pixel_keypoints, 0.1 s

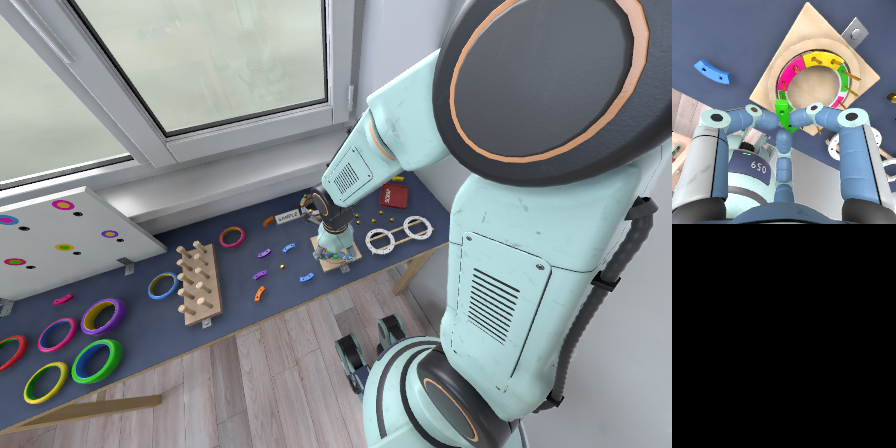R -1 85 648, 0 56 83, 88 -39 27, 14, tips 0 -15 132, 15 6 132, -12 7 132. Base. Camera 640, 0 -56 -83

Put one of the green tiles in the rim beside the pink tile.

R499511508495546510502542504t500502498i492496495m503501500 B500500500
